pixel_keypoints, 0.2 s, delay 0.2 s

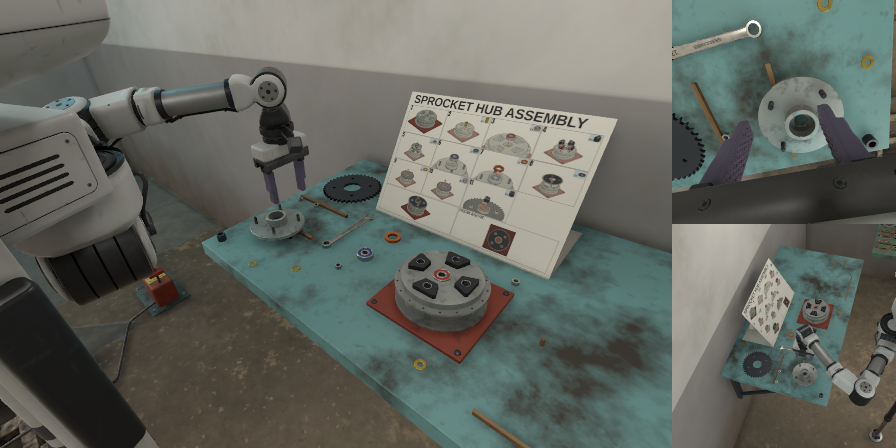R -107 -74 816, 9 83 55, -72 43 -54, 64. Base. Camera 500, -9 -83 -55

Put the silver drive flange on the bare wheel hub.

R428396559452456553423477557
